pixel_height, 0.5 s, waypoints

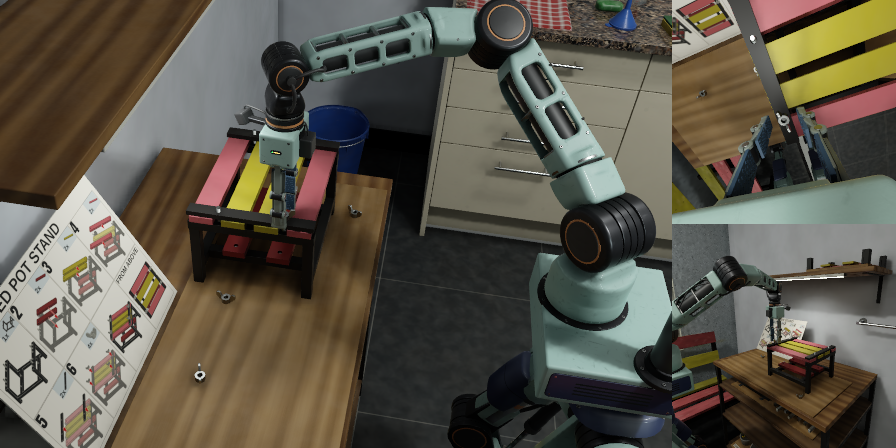R -50 843 1059, 0 100 0, 24 0 97, 46. Base. Camera 1064, 3 64 77, 100 -5 0

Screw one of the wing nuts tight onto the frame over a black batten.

R283208220499373501500 B500500500
